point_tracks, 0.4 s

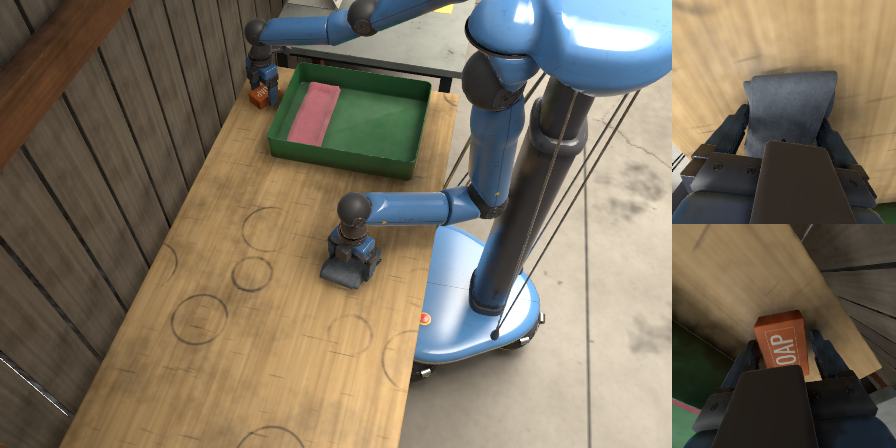R -222 -403 1786, -2 59 81, -70 -58 41, 74. L 38 99 1425, -1 58 81, -80 -49 35, 94. Base. Camera 1222, 0 -59 -81
0: (260.1, 61.7, 1.689)
1: (273.4, 100.8, 1.767)
2: (253.8, 85.9, 1.805)
10: (351.8, 235.6, 1.327)
11: (331.9, 251.4, 1.444)
12: (369.1, 275.1, 1.405)
base: (0.000, 0.000, 0.000)

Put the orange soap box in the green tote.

0: (260.1, 62.1, 1.690)
1: (269.8, 98.3, 1.775)
2: (257.3, 88.8, 1.799)
10: (351.5, 235.9, 1.330)
11: (333.6, 253.1, 1.445)
12: (367.5, 274.4, 1.408)
